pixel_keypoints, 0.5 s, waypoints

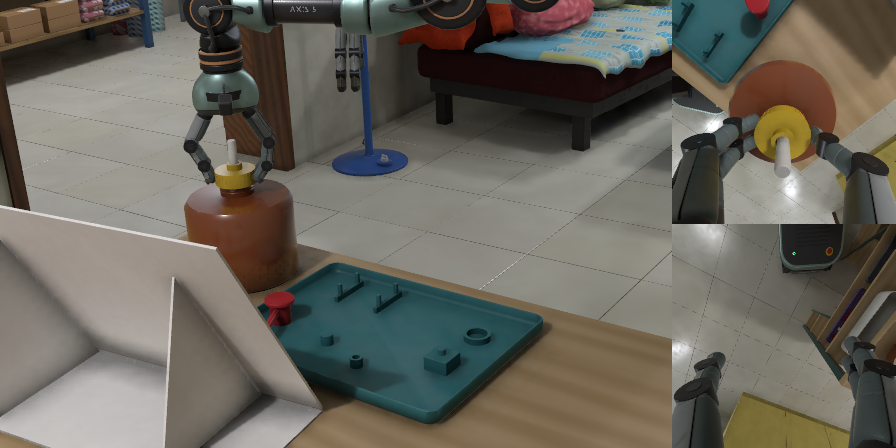R 31 -261 1788, 7 92 38, -14 39 -91, 126, tips 0 -75 146, 12 74 147, -12 74 147. L -144 -75 1478, 7 92 38, -100 9 -3, 50, tips 0 34 145, 12 -34 147, -12 -34 147. Base. Camera 645, -7 -92 -38

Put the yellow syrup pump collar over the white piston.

R512167500 L388298501369423502425417500t500505500i500496500m500496500 B500500500
